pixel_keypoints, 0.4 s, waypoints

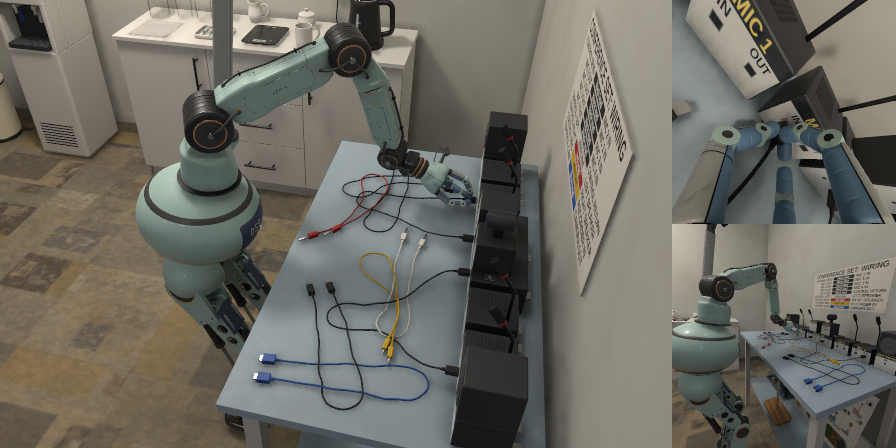R 376 -78 1665, 87 48 12, 1 24 -97, 6, tips 0 -14 144, 3 1 140, -13 8 145. Base. Camera 1027, 0 -78 -62

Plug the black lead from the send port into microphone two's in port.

R599429499634457502637461497t499524485i485489487m527479477 B500500500
